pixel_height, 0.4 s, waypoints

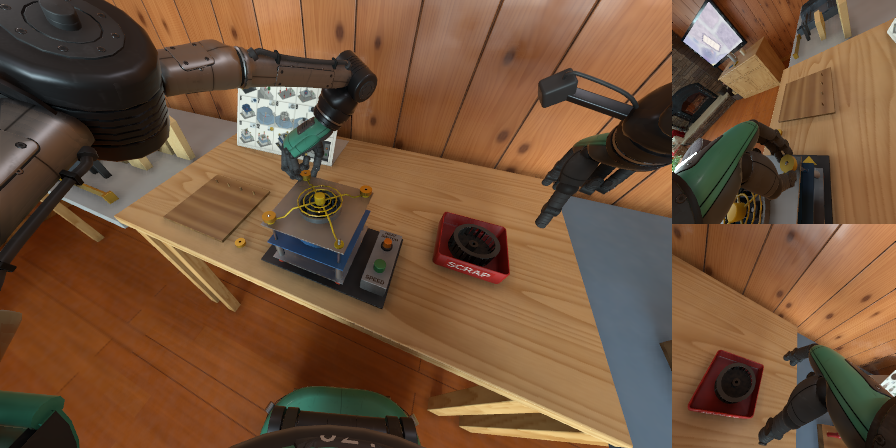R 348 254 272, 0 100 0, 63 0 78, 96, tips 15 -12 123, 23 106 124, 6 106 126, -10 40 66, -22 39 60. L -75 318 437, 1 100 1, 99 -1 14, 19, tips 15 -29 124, 24 -64 125, 6 -62 125, -10 -40 65, -21 -39 58. Base. Head 4 41. Camera 481, -1 75 66, 100 1 0

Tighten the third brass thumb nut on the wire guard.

R549198228500500500500t500500500i500500500m500501500r500500500l500500500 L304171164501606501484t502481495i498511497m500508496r500500496l501499496 B500500500
